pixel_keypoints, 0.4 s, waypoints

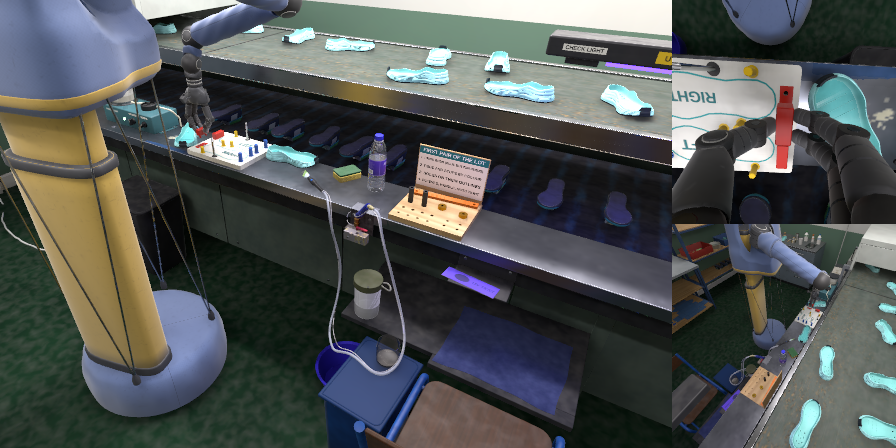R -568 -408 1909, -1 84 55, -85 -29 44, 18, tips 0 -20 176, 15 20 178, -15 20 177. Base. Camera 1562, 1 -83 -55

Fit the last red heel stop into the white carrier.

R363321506369363508366362504t500508498i500492497m500494498 B500500501
